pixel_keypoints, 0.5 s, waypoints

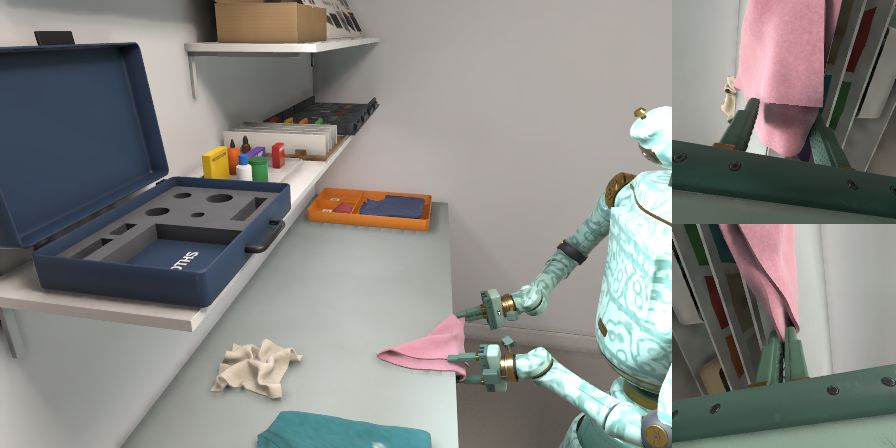R 378 280 1413, -95 27 14, -30 -89 -34, 4. L 312 380 1227, -88 16 45, 30 92 26, 53. Base. Camera 1606, 0 -92 -38

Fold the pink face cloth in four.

R663622500624640499622634501 L671712493626725491621701495 B500500500
